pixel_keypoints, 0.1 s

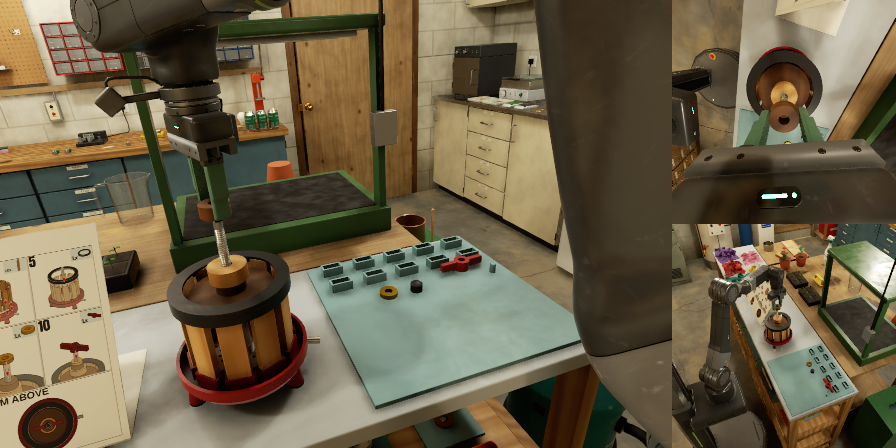R -162 -25 534, 7 91 41, -61 -28 74, 41. Base. Camera 471, -7 -91 -41

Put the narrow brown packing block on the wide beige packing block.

R360339506386484512372469498 B500500500
